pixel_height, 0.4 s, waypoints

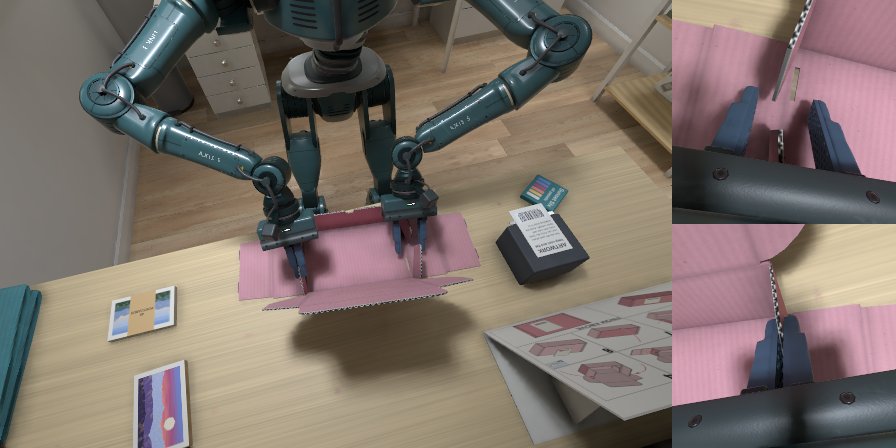R -118 632 259, 15 80 -58, -98 3 -21, 2. L 121 670 328, 6 78 -63, -99 -2 -12, 42. Base. Camera 697, -6 86 50, 100 7 0

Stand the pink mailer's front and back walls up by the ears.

R300264048467500496498 L409246020499500499500 B500500500
